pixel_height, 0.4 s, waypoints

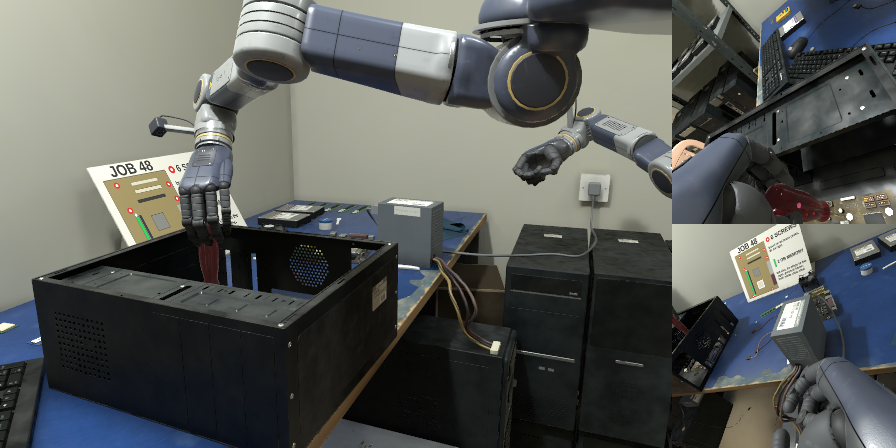R 463 194 1227, -31 49 -81, -86 22 46, 7, tips 17 31 106, 18 63 108, 6 44 74, -10 40 66, -21 39 59. L -212 211 817, 7 100 3, 10 -3 99, 23, tips 15 -29 124, 21 -66 125, 3 -67 125, -13 -62 121, -28 -65 109. Base. Camera 411, 0 24 97, 100 2 0

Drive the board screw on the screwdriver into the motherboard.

R536176218500500500501i499501500m500500500r500500500l500500500 L205241187500491500485t505462483i499522492m502517492r500500500l500499500 B500500500
